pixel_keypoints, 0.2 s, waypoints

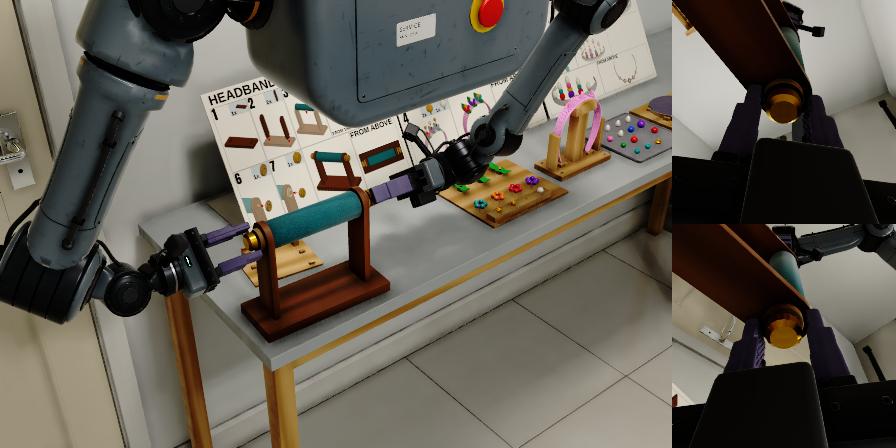R 62 -47 1415, -84 32 -44, 41 -14 -90, 39. L -142 31 1309, 84 -32 44, -42 -89 16, 38. Base. Camera 909, -3 -84 -55

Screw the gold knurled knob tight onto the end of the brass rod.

R589427500532460488537457512 L342565500408519498413535502 B500500500
